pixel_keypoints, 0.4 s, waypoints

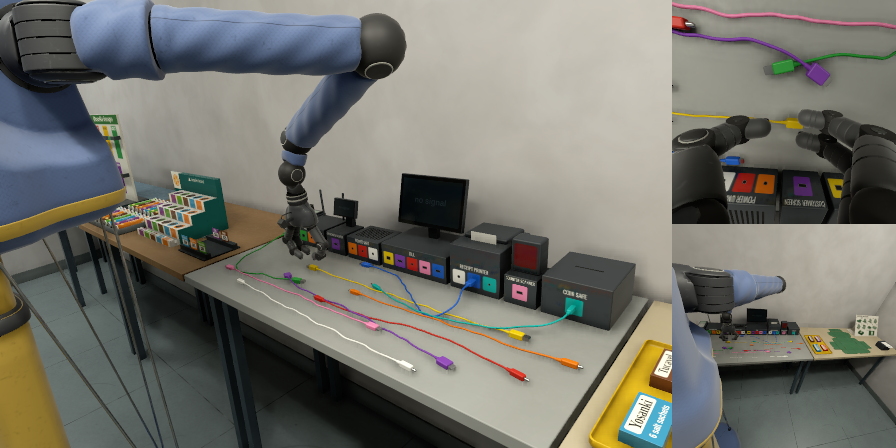R -79 99 1382, 17 91 37, -72 -15 68, 30, tips 0 -27 159, 15 25 160, -15 26 160. Base. Camera 570, -9 -95 -31

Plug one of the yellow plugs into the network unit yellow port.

R468494505483548514466548499t500499500i500500500m500500500 B500500500
